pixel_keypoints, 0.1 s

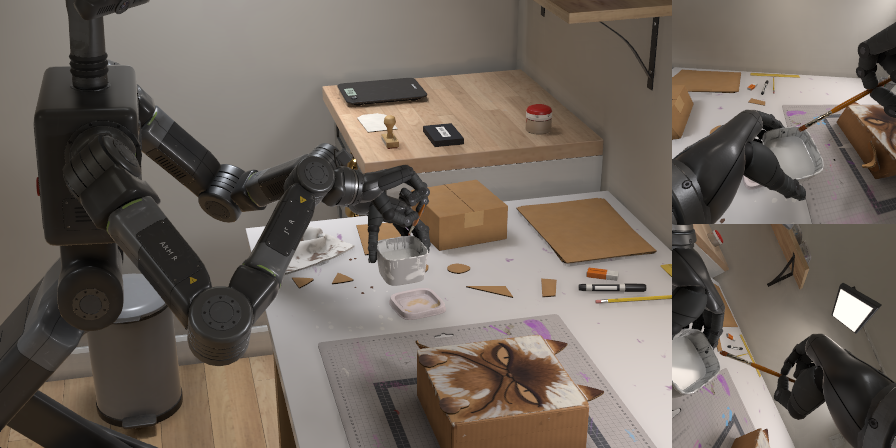R 151 -15 1881, 71 66 22, 59 -74 31, 0, tips 18 36 106, 19 52 108, 7 43 67, -10 42 60, -22 40 55. L 120 50 2009, 23 92 -31, -95 15 -25, 86, tips 14 9 124, 21 -92 126, 4 -92 126, -13 -88 122, -27 -88 109. Camera 1031, -3 -91 -42

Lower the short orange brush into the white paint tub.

R536414502581490502589475503t501503499i500498498m500500500r500500500l500500500 L548450500541544501586532499t500492502i500507500m500504500r500501500
